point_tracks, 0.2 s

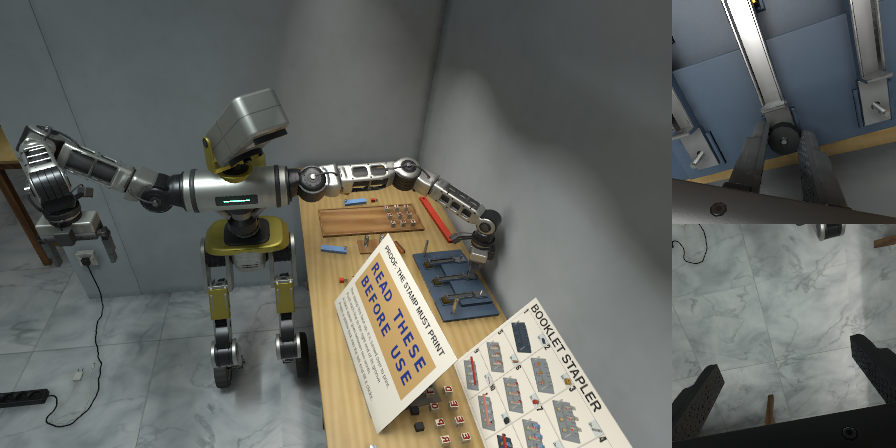R -587 81 962, -3 78 63, 99 -7 14, 110. L 449 157 1359, -4 78 62, 35 -58 74, 26. Base. Camera 1009, 4 -78 -63
0: (65.3, 217.2, 0.887)
1: (54.5, 259.9, 0.953)
2: (114.1, 255.3, 0.972)
10: (480.2, 243.2, 1.284)
11: (471.6, 265.9, 1.376)
12: (470.1, 275.1, 1.342)
base: (0.000, 0.000, 0.000)

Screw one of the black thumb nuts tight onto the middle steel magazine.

0: (65.5, 217.1, 0.887)
1: (54.6, 259.8, 0.953)
2: (114.2, 255.2, 0.972)
10: (480.1, 243.5, 1.285)
11: (472.8, 265.2, 1.380)
12: (468.8, 276.2, 1.339)
